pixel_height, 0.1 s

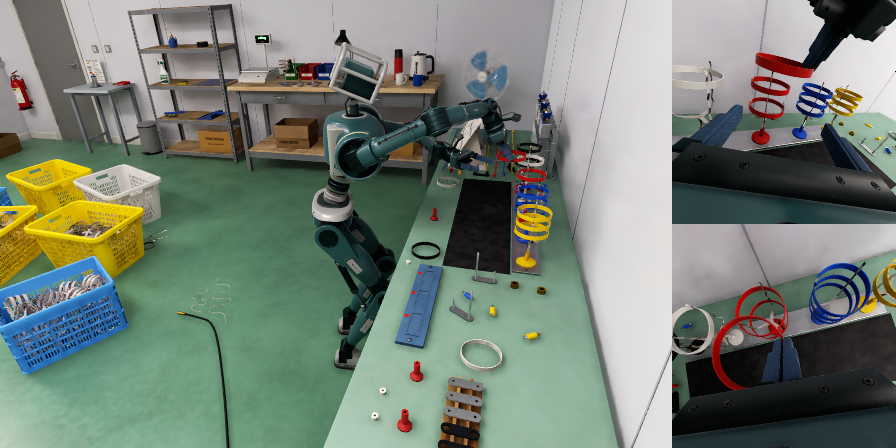R 624 605 1590, 47 86 -19, -36 -1 -93, 1. L 561 674 1697, 72 9 -69, -69 -2 -72, 110. Base. Camera 887, -3 47 88, 100 6 0

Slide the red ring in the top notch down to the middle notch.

R514157281500499500499 L487165211 B500500500
